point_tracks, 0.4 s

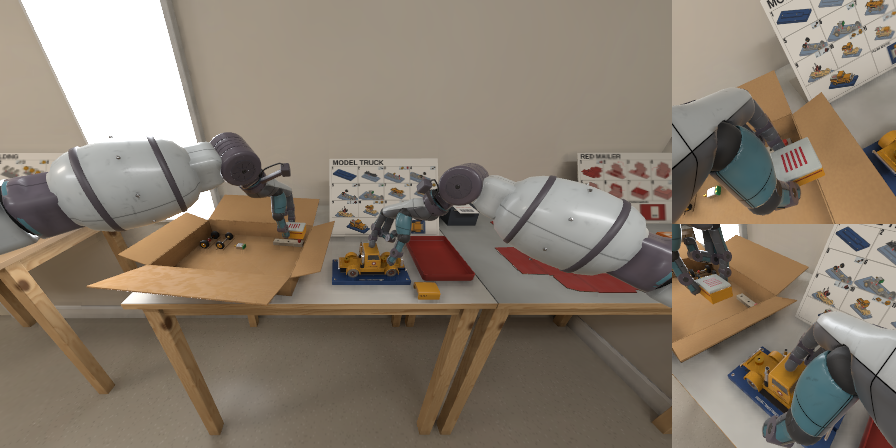R 123 68 631, -37 90 22, -39 -37 85, 46, tips 22 12 153, 21 104 154, 9 54 93. L -136 8 677, 17 88 44, -8 46 -88, 24, tips 21 -27 153, 22 -88 155, 9 -55 79. Base. Head 0 28. Camera 469, 0 -88 -47
0: (400.4, 207.2, 0.604)
1: (388.1, 254.3, 0.603)
2: (374.5, 242.9, 0.659)
3: (0.022, 0.012, 0.153)
4: (0.021, 0.104, 0.154)
5: (0.009, 0.054, 0.093)
10: (275.5, 185.9, 0.624)
11: (285.4, 229.3, 0.658)
12: (289.4, 222.1, 0.697)
13: (0.021, -0.027, 0.153)
14: (0.022, -0.088, 0.155)
15: (0.009, -0.055, 0.079)
base: (0.000, 0.000, 0.000)
head: (-0.001, 0.488)

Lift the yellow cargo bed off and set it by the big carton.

0: (399.4, 209.3, 0.609)
1: (388.0, 256.3, 0.605)
2: (374.1, 245.0, 0.663)
3: (0.021, 0.012, 0.153)
4: (0.020, 0.108, 0.155)
5: (0.009, 0.054, 0.092)
10: (248.0, 194.4, 0.655)
11: (259.5, 234.2, 0.695)
12: (263.3, 229.4, 0.720)
13: (0.024, -0.048, 0.148)
14: (0.026, -0.064, 0.149)
